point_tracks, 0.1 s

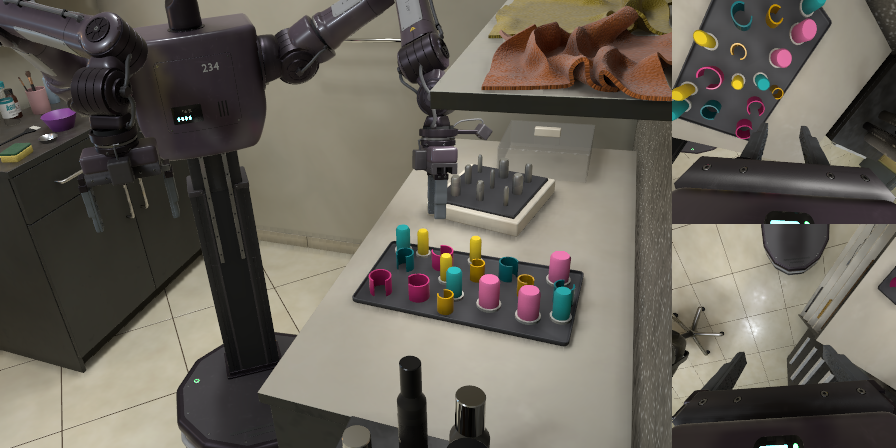R -321 -13 999, 9 87 49, 97 -19 17, 110. L 189 -26 1161, 1 98 20, 7 19 -98, 45. Base. Camera 780, -9 -87 -49
0: (117.0, 146.4, 0.940)
1: (94.9, 223.0, 0.988)
2: (177.0, 207.5, 1.010)
10: (437.0, 144.8, 1.138)
11: (439.8, 212.0, 1.129)
12: (432.0, 206.1, 1.193)
base: (0.000, 0.000, 0.000)

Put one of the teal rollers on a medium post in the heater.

0: (117.1, 146.2, 0.940)
1: (95.0, 222.8, 0.988)
2: (177.1, 207.3, 1.010)
10: (441.6, 150.6, 1.149)
11: (438.7, 216.8, 1.135)
12: (441.0, 212.5, 1.198)
